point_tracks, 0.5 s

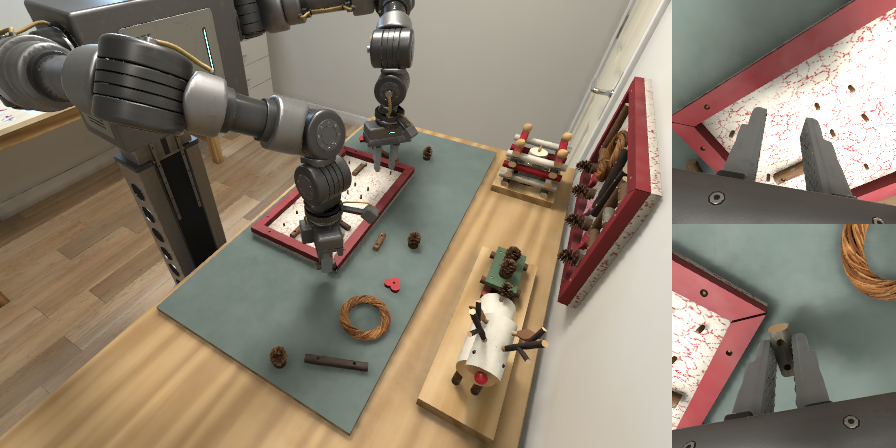R -21 79 743, 0 74 67, 22 65 -72, 15. L 126 -154 948, 0 74 67, -97 17 -19, 29. Base. Camera 630, 0 -74 -68
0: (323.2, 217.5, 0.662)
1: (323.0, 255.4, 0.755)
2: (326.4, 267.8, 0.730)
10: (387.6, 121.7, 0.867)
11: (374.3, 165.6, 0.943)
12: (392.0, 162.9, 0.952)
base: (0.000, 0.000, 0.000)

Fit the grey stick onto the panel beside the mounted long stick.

0: (315.0, 175.2, 0.724)
1: (313.5, 217.9, 0.810)
2: (320.4, 221.6, 0.801)
10: (387.4, 121.5, 0.867)
11: (374.2, 165.4, 0.944)
12: (391.9, 162.7, 0.953)
